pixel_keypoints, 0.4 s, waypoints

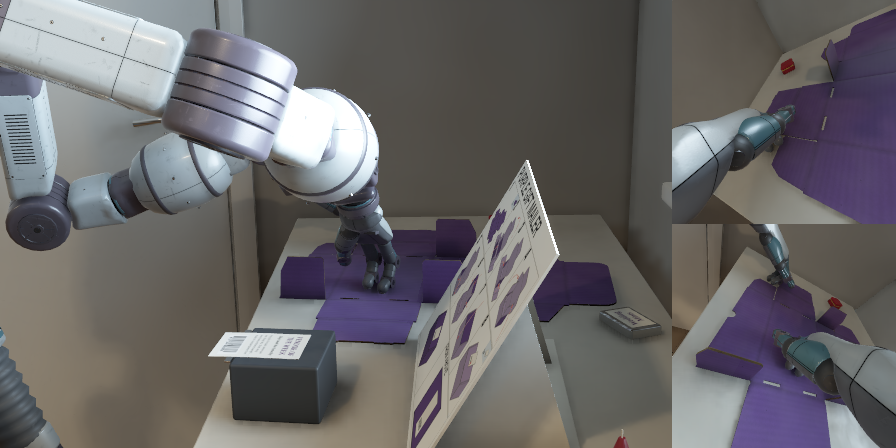R 44 118 1539, -2 99 12, 45 -10 89, 0, tips 83 118 98, 33 100 130, 7 104 135. L -19 42 1833, 1 97 26, -83 15 -54, 0, tips 83 -118 98, 33 -100 130, 7 -106 138. Base. Camera 543, -4 -96 -27

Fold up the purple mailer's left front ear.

R528519506520630501526628501t500500500i500500500m501514508 L489445500486537500494534500t500500500i500500500m500501500 B500500500
